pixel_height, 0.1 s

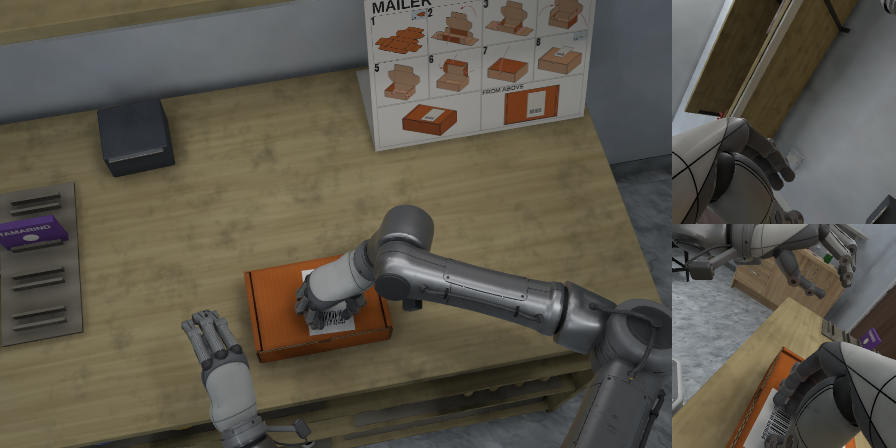R -10 1210 373, -1 99 -11, -98 -3 -18, 30, tips 15 28 134, 25 74 136, 6 74 135, -11 74 131. L -198 1101 318, -53 36 77, -1 90 -43, 30, tips 15 -27 134, 25 -74 136, 7 -73 135, -11 -74 131. Base. Camera 1298, 0 91 41, 100 0 0

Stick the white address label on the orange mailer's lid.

R332310099500500500501t500499500i500500500m500500500r500499500 L205329197500500500501t500500500i501500500r500500500
